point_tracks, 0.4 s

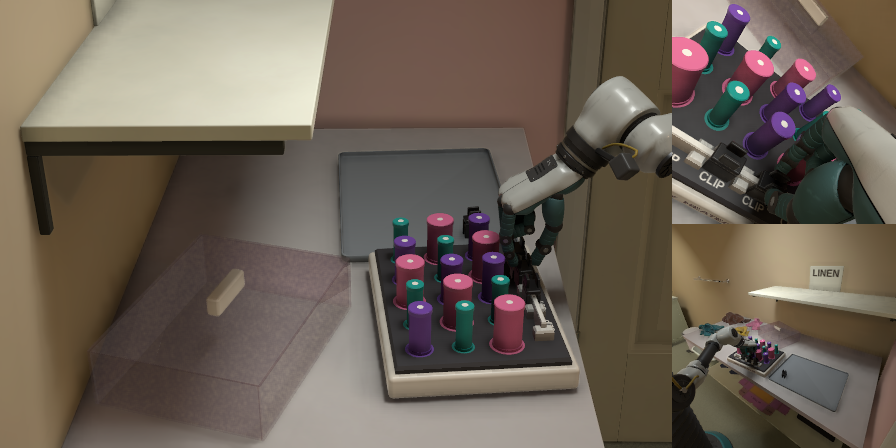R 248 42 1465, -1 88 47, -100 2 -5, 5, tips 15 34 124, 16 62 126, 7 45 63, -10 43 56, -22 42 51. Base. Camera 826, -3 -88 -47
0: (532.6, 172.7, 1.408)
1: (533.7, 255.3, 1.466)
2: (515.1, 255.7, 1.464)
3: (0.015, 0.034, 0.124)
4: (0.016, 0.062, 0.126)
5: (0.007, 0.045, 0.063)
6: (-0.010, 0.043, 0.056)
7: (-0.022, 0.042, 0.051)
base: (0.000, 0.000, 0.000)

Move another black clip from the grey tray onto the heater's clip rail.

0: (532.7, 173.8, 1.409)
1: (537.0, 256.2, 1.467)
2: (511.8, 256.7, 1.465)
3: (0.015, 0.027, 0.124)
4: (0.015, 0.068, 0.126)
5: (0.007, 0.044, 0.065)
6: (-0.010, 0.041, 0.058)
7: (-0.022, 0.041, 0.053)
